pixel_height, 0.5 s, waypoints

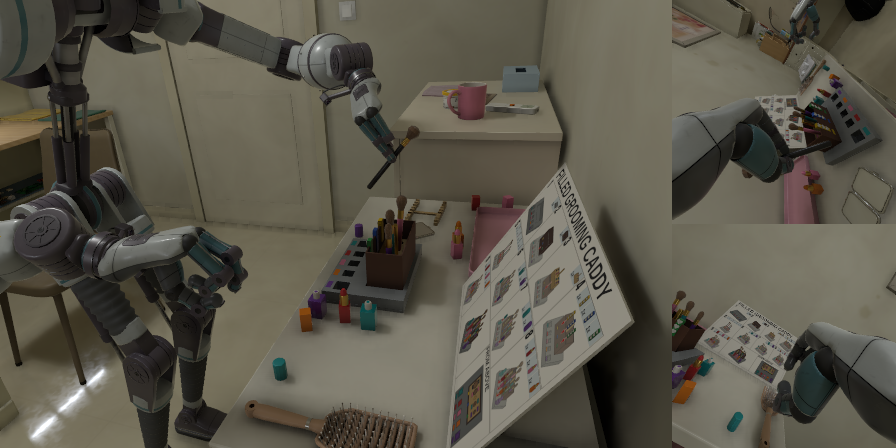R -177 366 535, 65 75 -15, 73 -67 -17, 10, tips 24 37 134, 26 80 135, 9 54 93. L 97 305 968, 48 85 -23, 14 19 97, 0, tips 23 -43 153, 24 -70 156, 9 -55 80. Base. Camera 528, -3 44 90, 100 7 0

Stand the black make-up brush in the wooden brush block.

R228299162500500500501t500499500m500500500 L391154226490533480500t501494499i501507498m499500502 B500500500
